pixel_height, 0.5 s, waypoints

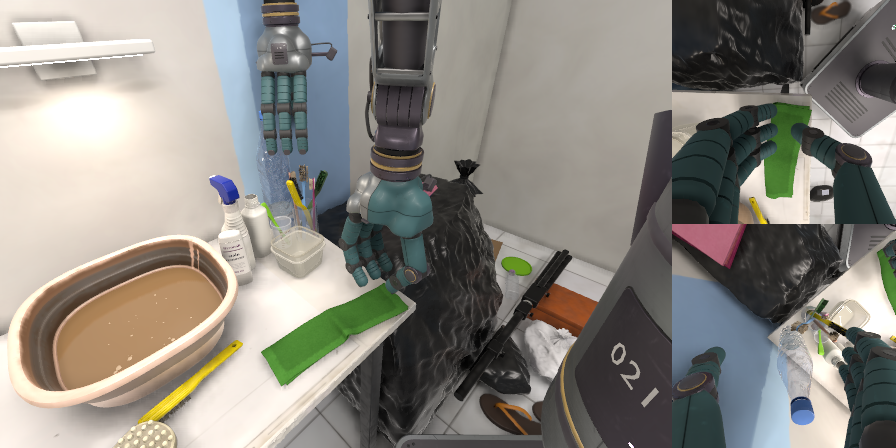R -122 237 837, 0 100 0, -2 0 -100, 202, tips 0 -119 232, 37 116 235, 0 116 235, -37 116 235. L 82 445 488, -3 100 2, 64 4 -77, 22, tips 0 27 231, 37 -24 234, 0 -23 234, -37 -25 234. Camera 519, -2 54 84, 100 4 0

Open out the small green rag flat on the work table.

R293128281500500500500 L383279063501505499502t500500501i500498500m500499500r500501500
